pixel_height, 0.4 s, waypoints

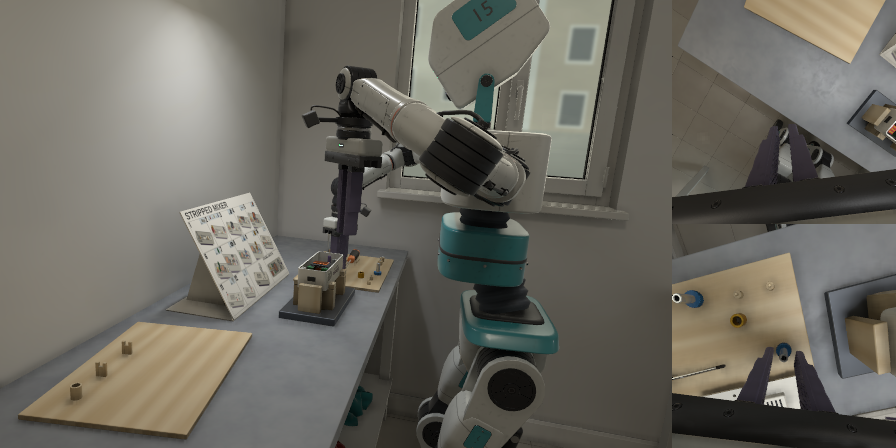R 34 433 1464, 0 100 0, -59 0 -81, 32. L 31 178 868, -1 100 0, -48 0 88, 15. Base. Camera 486, 1 20 98, 100 -6 0

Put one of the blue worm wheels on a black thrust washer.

R337266054500498500468 L346227308500500499500 B500500500
